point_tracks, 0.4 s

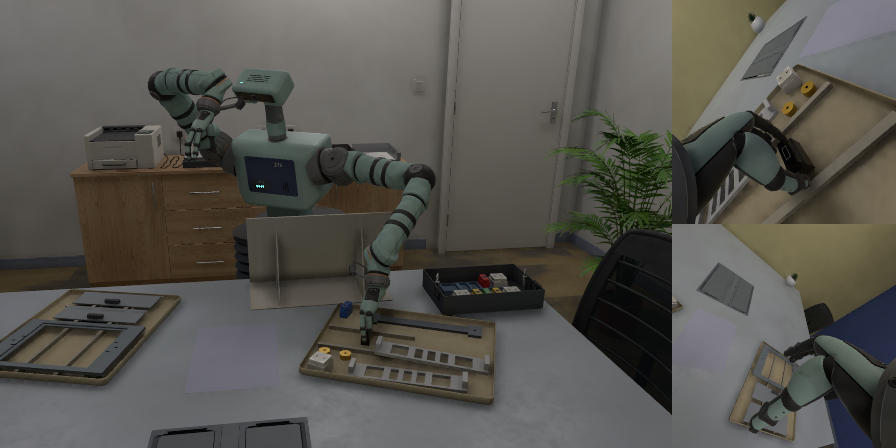R -357 -191 1522, 0 95 31, -39 29 -88, 81, tips 13 -10 103, 18 89 104, 3 90 105. L 80 275 1438, 0 95 32, 26 -31 92, 35, tips 13 -6 104, 13 -72 105, 6 -37 62. Base. Camera 742, 0 -95 -31
0: (199.5, 107.5, 1.485)
1: (213.7, 149.3, 1.566)
2: (191.6, 155.9, 1.478)
3: (0.013, -0.010, 0.103)
4: (0.018, 0.089, 0.104)
5: (0.003, 0.090, 0.105)
10: (367.2, 287.8, 1.400)
11: (368.5, 325.5, 1.464)
12: (364.0, 335.9, 1.413)
13: (0.013, -0.006, 0.104)
14: (0.013, -0.072, 0.105)
15: (0.006, -0.037, 0.062)
base: (0.000, 0.000, 0.000)

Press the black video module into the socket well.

0: (199.4, 107.6, 1.484)
1: (213.7, 149.4, 1.566)
2: (191.6, 156.1, 1.477)
10: (367.1, 288.7, 1.401)
11: (368.2, 327.1, 1.460)
12: (364.2, 336.1, 1.416)
13: (0.013, -0.011, 0.104)
14: (0.013, -0.067, 0.105)
